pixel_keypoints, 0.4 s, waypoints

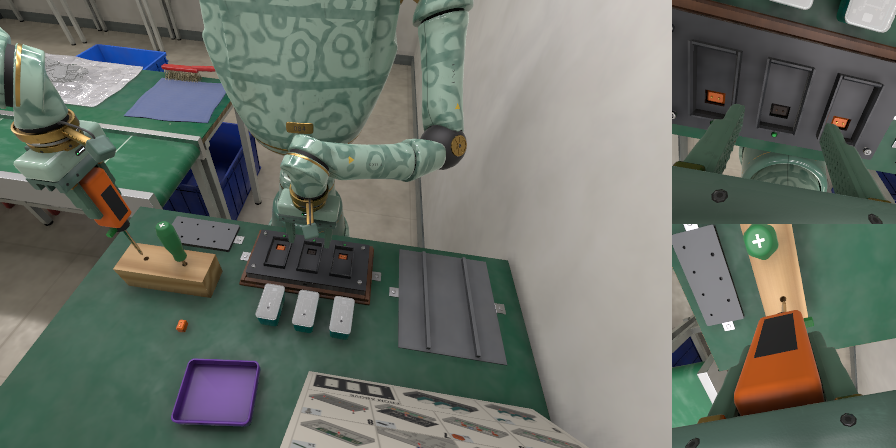R -395 -39 516, -6 65 76, -13 75 -65, 42. L -57 32 656, -6 64 77, -99 -15 5, 66. Base. Camera 636, 5 -64 -76

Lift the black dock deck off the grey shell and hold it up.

R224376504278450497259482510 L472466505454518505492527505 B500500500
